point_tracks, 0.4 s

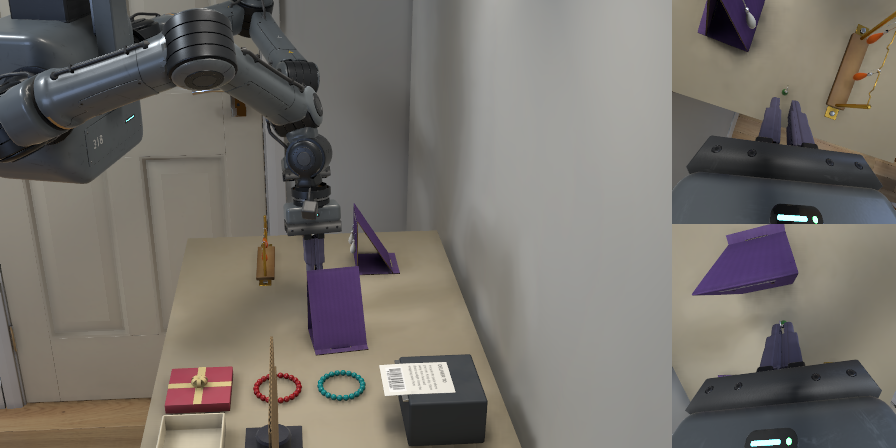R -38 83 1532, 4 97 24, -98 8 -17, 4. L -53 -23 1805, 11 99 -4, -97 10 -21, 14. Base. Camera 798, -1 -91 -42
0: (310.6, 204.0, 1.503)
1: (320.4, 268.9, 1.534)
2: (307.1, 270.1, 1.530)
10: (303.3, 155.6, 1.810)
11: (301.5, 213.0, 1.801)
12: (317.6, 211.4, 1.809)
base: (0.000, 0.000, 0.000)

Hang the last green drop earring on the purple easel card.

0: (311.5, 207.0, 1.492)
1: (322.2, 272.4, 1.522)
2: (308.1, 273.7, 1.519)
10: (304.7, 161.3, 1.810)
11: (302.1, 218.7, 1.801)
12: (318.2, 217.2, 1.807)
